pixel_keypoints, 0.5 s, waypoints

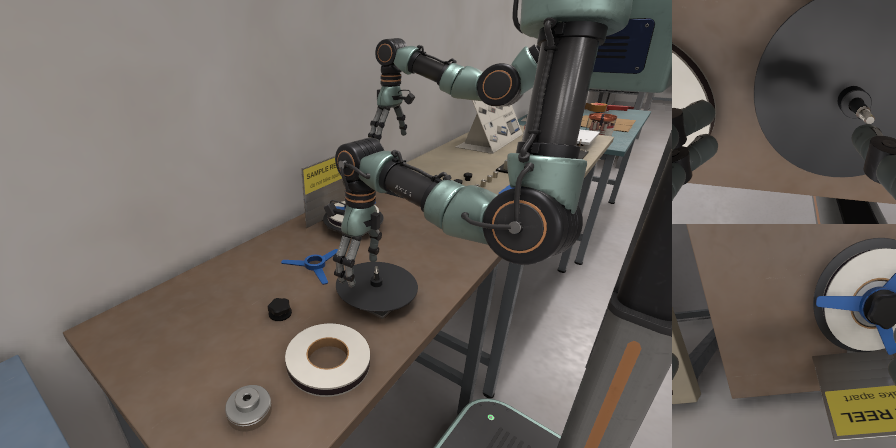R 163 -269 1178, 4 89 46, -70 35 -62, 126, tips 0 -75 146, 12 74 147, -12 74 147. L 52 90 813, 3 89 46, 60 -38 71, 83, tips 0 51 146, 12 -49 147, -12 -49 147. Base. Camera 1424, -3 -89 -46

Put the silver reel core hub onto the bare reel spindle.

R553306499 L452579321477636345436689322t500503500i500497500m500496500 B500500500
